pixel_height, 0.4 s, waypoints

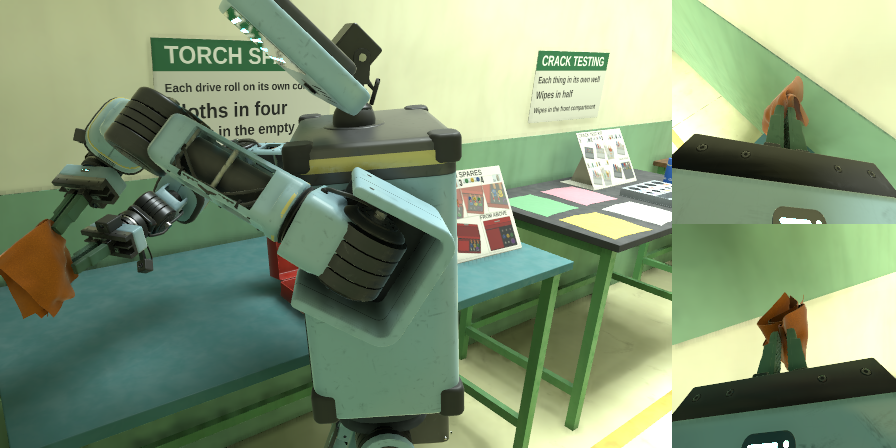R -448 393 872, -38 19 -90, 92 -5 -40, 10. L -456 309 845, -28 55 -79, -93 6 36, 3. Base. Camera 665, 1 32 95, 100 -4 0

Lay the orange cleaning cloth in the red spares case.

R074264272500500500540 L056224356500500500497 B500500500
